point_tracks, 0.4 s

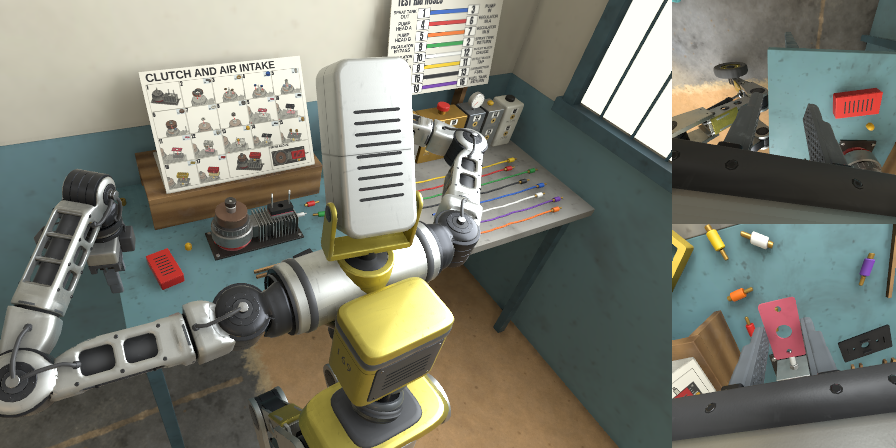R 20 -126 1283, -10 72 68, 43 65 -62, 33. L -410 98 884, -11 72 68, -25 -69 68, 42. Base. Camera 1696, 10 -72 -68
0: (347.5, 139.7, 1.201)
1: (338.1, 171.1, 1.300)
2: (346.8, 182.6, 1.267)
10: (101.8, 229.7, 0.802)
11: (117.8, 262.8, 0.905)
12: (115.5, 288.1, 0.863)
base: (0.000, 0.000, 0.000)

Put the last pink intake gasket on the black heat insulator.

0: (308.6, 137.2, 1.149)
1: (304.3, 173.7, 1.237)
2: (307.3, 178.3, 1.225)
10: (102.0, 230.1, 0.803)
11: (118.0, 263.2, 0.906)
12: (115.7, 288.5, 0.863)
